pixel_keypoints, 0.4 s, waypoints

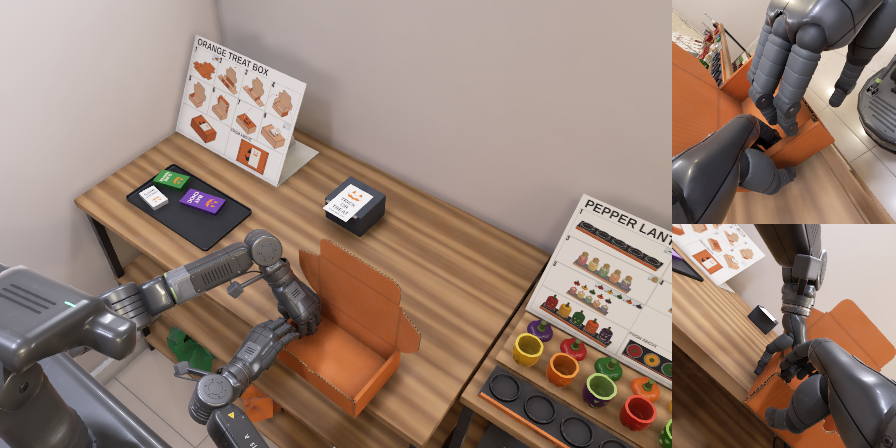R -128 259 1251, 38 23 90, 35 -93 10, 55, tips 15 12 124, 21 82 126, 4 82 125, -13 82 122, -27 85 109. L -90 237 1330, -3 65 76, -76 -51 40, 9, tips 14 -35 125, 21 -58 125, 4 -58 125, -13 -58 122, -28 -56 109. Base. Camera 1958, -1 -68 -74

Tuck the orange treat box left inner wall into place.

R413677510436706507446667509t500500500i500474496m500500500l500499500 L460612500454648502467664498t500507500i500494500m500494500r500492500l500490500 B500500500
